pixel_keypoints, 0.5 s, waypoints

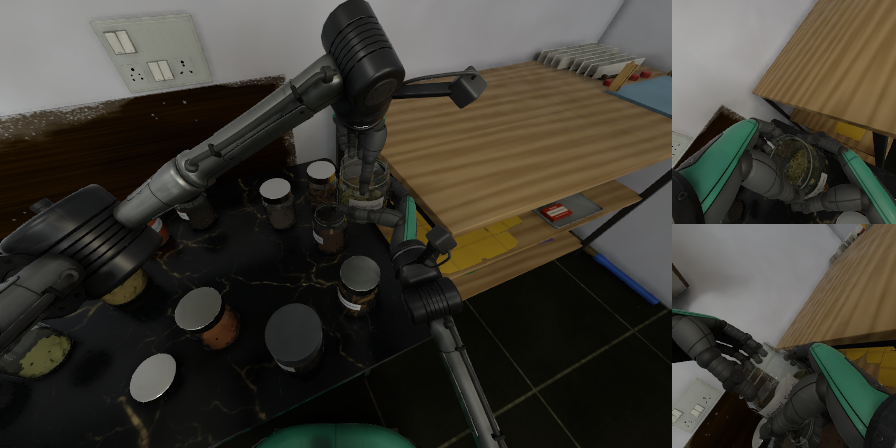R 50 -60 477, -77 -49 42, 64 -59 49, 96, tips 15 -11 123, 21 103 125, 4 102 125, -12 103 121, -28 102 104. L 50 -94 435, 0 65 76, -13 76 -64, 75, tips 15 -2 126, 21 -92 126, 4 -92 126, -13 -87 122, -27 -90 109. Base. Head 0 36. Camera 1188, 0 -65 -76

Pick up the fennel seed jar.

R583498500510472512540432488t500536502i499478502m500488501r500489501l501494503 L537307497527439509530395488t502462498i499529498m501514499r500500500l500500500 B500500500
